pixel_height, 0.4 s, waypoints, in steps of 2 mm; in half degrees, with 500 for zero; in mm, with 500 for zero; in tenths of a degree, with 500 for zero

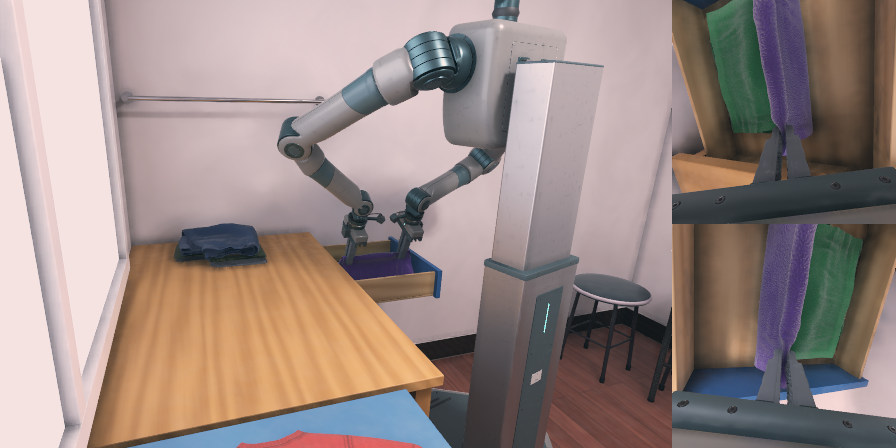R 265 592 1624, -12 92 36, -31 -38 87, 9. L 61 593 1552, -13 92 36, 31 38 -87, 8. Base. Camera 1335, 1 28 96, 100 -3 0

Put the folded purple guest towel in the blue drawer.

R404266352501500500497 L351272352492499497497 B500499500
